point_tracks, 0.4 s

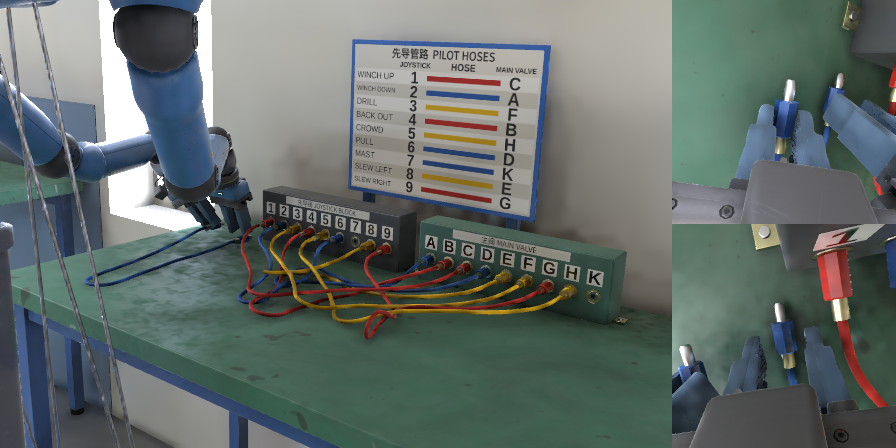R -228 9 1773, 20 85 49, 78 17 -61, 34. L -302 -4 1807, 55 81 21, 71 -32 -62, 17. Base. Camera 495, 2 -97 -25
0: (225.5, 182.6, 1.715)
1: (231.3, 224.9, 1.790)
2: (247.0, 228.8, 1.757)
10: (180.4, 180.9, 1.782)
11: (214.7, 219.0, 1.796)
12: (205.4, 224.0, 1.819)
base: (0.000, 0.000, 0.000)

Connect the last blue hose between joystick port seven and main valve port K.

0: (226.1, 191.9, 1.721)
1: (231.8, 233.6, 1.796)
2: (247.6, 237.7, 1.764)
10: (180.4, 180.9, 1.782)
11: (212.5, 220.1, 1.801)
12: (207.5, 222.8, 1.814)
